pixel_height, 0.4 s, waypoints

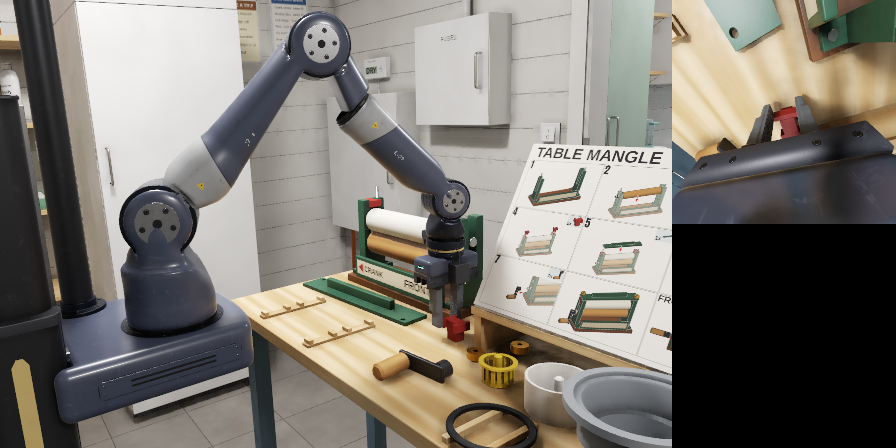R 184 393 958, 0 100 0, 88 0 48, 33. Base. Camera 430, -1 21 98, 100 5 0

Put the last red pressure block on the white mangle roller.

R450232190500497500467
